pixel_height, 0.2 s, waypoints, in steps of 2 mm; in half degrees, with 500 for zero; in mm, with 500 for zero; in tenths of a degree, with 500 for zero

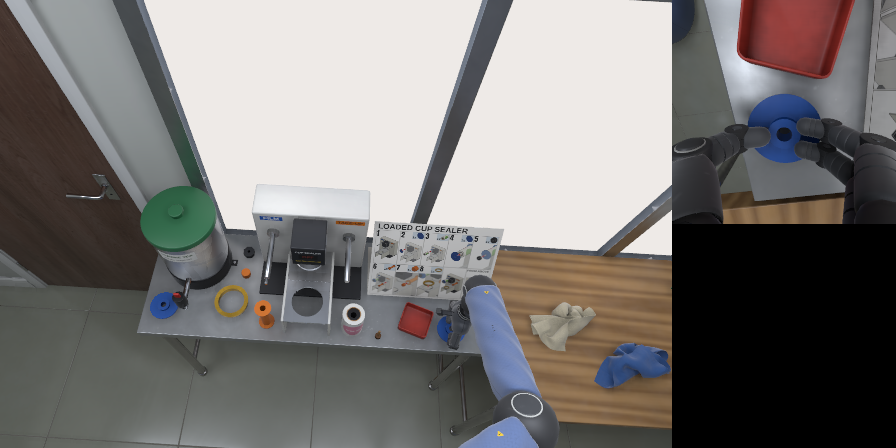R 434 1536 484, -1 100 1, 23 -1 97, 29, tips 0 -27 158, 15 24 160, -15 24 160. Base. Camera 1550, 2 86 50, 100 -3 0

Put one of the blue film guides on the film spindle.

R440328026523494514486t500510497i500491497m500491497 B500500500
